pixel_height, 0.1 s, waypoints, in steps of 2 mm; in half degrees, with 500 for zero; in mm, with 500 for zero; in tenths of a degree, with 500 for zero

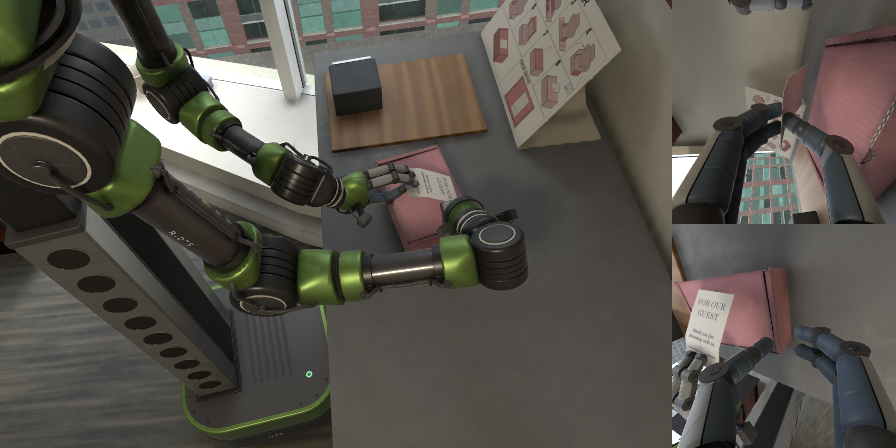R 117 853 506, -10 93 36, 24 37 -90, 23, tips 0 -20 146, 12 20 146, -12 19 146. L 48 839 626, 96 15 25, -14 99 -4, 0, tips 0 6 145, 12 -7 146, -12 -6 146. Base. Camera 1789, -10 84 54, 99 11 0

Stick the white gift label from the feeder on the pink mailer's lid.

R450234468500500500499t500500500i500500500m500500500 L408182474500500501501t500491496i500510495m500511494 B500500500
